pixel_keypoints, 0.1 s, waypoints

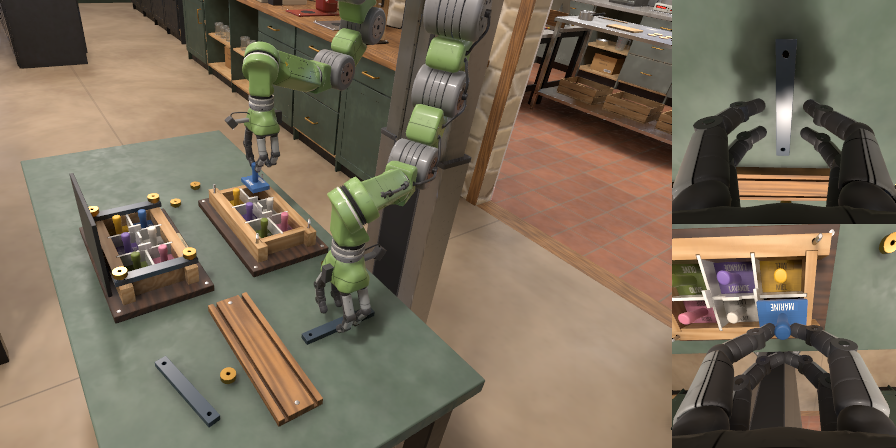R -191 -156 1216, -8 83 55, -56 -50 67, 13, tips 19 -15 146, 18 13 146, -18 6 144, -18 -6 144. L 8 177 934, -9 83 55, 55 50 -66, 42, tips 19 29 147, 18 -29 146, -18 -29 147, -18 29 146. Base. Camera 697, 9 -83 -55

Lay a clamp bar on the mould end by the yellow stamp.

R426344501428412505425407498t500509496i500488495m500492496r500508496 L509561500511646502495618498t500500500i500500500m500500500r500501500 B500500500
